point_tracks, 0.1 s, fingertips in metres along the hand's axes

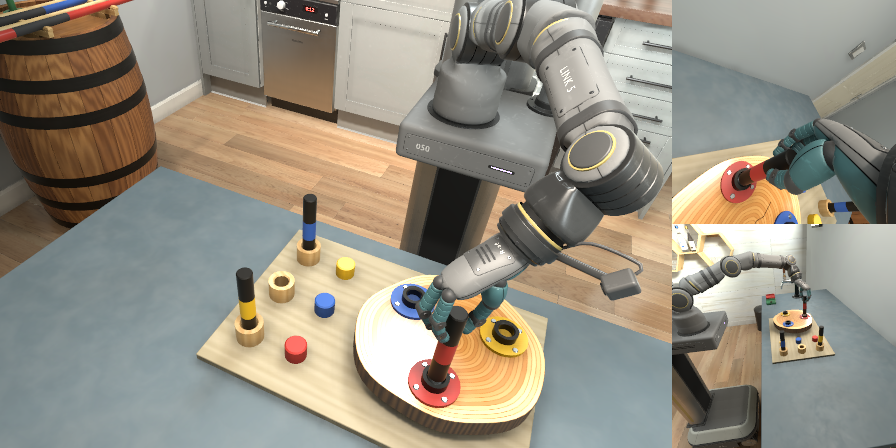R 128 111 507, -6 76 64, -98 6 -17, 16, tips 13 25 104, 20 53 105, 5 53 105. Base. Camera 577, 6 -76 -64
0: (482.8, 244.5, 0.430)
1: (468.9, 324.5, 0.511)
2: (437.7, 327.9, 0.504)
3 thumb: (0.013, 0.025, 0.104)
4 index: (0.020, 0.053, 0.105)
5 middle: (0.005, 0.053, 0.105)
base: (0.000, 0.000, 0.000)

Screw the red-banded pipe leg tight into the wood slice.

0: (480.8, 243.9, 0.430)
1: (465.3, 318.6, 0.516)
2: (439.3, 332.7, 0.499)
3 thumb: (0.013, 0.024, 0.104)
4 index: (0.020, 0.055, 0.105)
5 middle: (0.005, 0.055, 0.105)
